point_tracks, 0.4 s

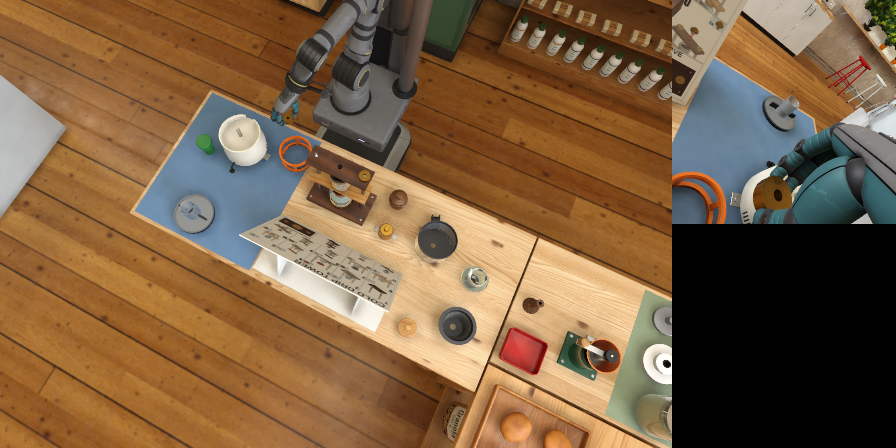R -137 -302 1263, 2 27 96, -83 54 -13, 23, tips 13 21 104, 18 57 105, 4 56 106. Base. Camera 1346, -3 -28 -96
0: (281.1, 94.2, 1.147)
1: (293.3, 113.6, 1.265)
2: (280.6, 121.2, 1.260)
3: (0.013, 0.021, 0.104)
4: (0.018, 0.057, 0.105)
5: (0.004, 0.056, 0.106)
base: (0.000, 0.000, 0.000)

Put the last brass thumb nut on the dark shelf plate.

0: (303.6, 106.9, 1.066)
1: (311.1, 126.9, 1.184)
2: (304.5, 134.4, 1.179)
3: (0.013, 0.033, 0.101)
4: (0.017, 0.049, 0.103)
5: (0.003, 0.051, 0.104)
